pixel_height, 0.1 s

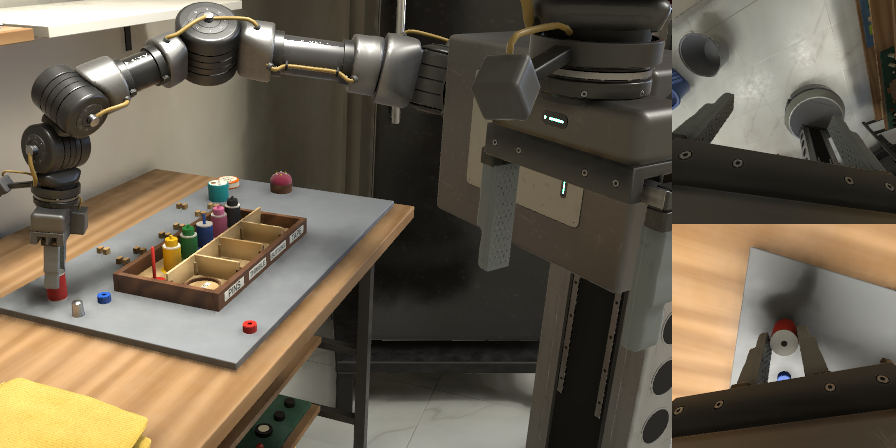R -427 495 1046, -12 99 -1, -12 0 99, 31. L 144 197 415, 0 100 0, -51 0 86, 110. Camera 549, 1 36 93, 100 -2 0

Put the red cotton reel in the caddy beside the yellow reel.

R054274053500500500469 L560284352
